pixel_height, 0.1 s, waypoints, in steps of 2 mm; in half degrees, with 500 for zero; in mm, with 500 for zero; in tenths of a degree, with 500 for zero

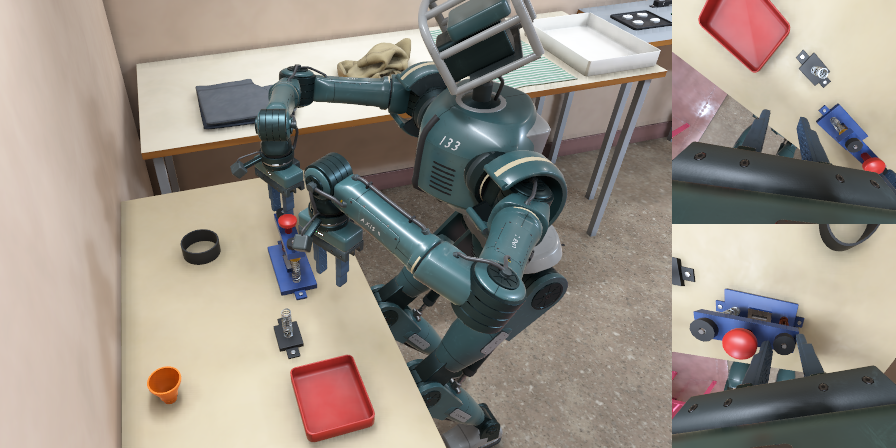R -126 760 983, 0 100 1, -66 0 75, 35. L -17 719 744, 0 100 0, -73 0 69, 39. Base. Camera 1691, -1 63 77, 100 1 0

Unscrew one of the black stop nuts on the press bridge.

R282208466500578500500 L330271486500499500500 B501499500
